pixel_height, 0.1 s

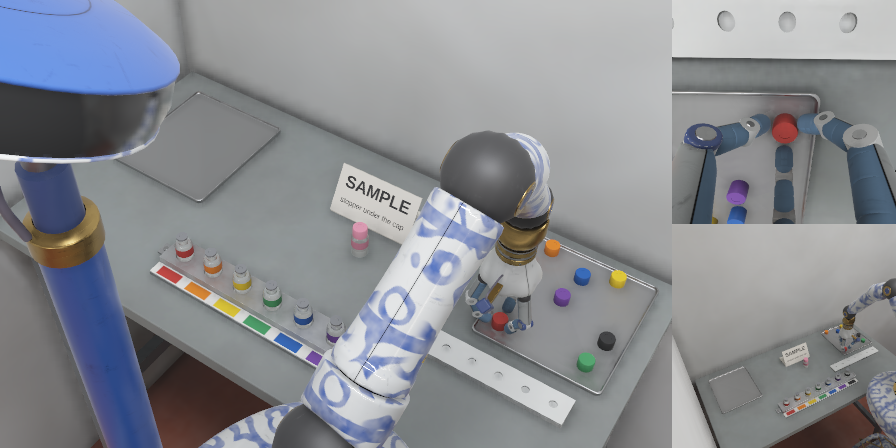R 256 1105 859, 0 100 -1, -44 0 90, 30, tips 0 -23 146, 20 11 146, -19 11 146. Base. Camera 1134, 0 72 69, 100 0 0

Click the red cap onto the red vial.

R500316023500500500501t500500500i500500501m499500501 B500500500
